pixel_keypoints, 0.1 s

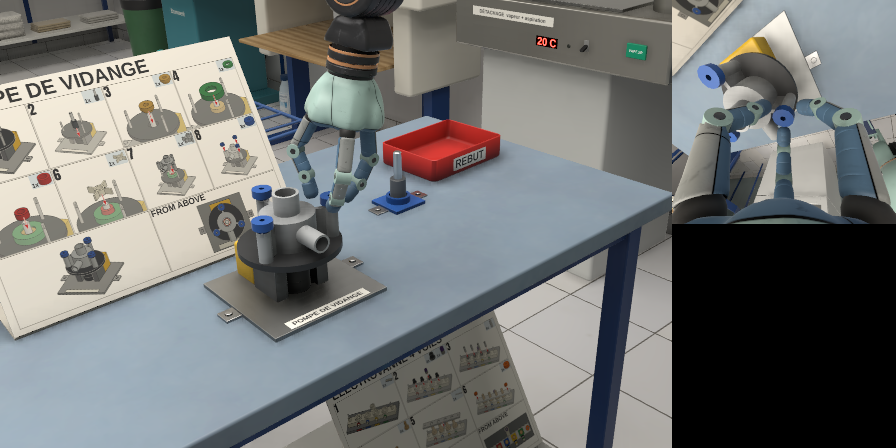R -6 -38 955, -15 91 39, 92 28 -29, 34, tips 0 -25 147, 22 12 147, -22 12 147. Base. Camera 514, -5 -90 -44

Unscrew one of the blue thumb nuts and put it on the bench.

R510311500478445499512460501t500505500i496498500m504498500 B500500500
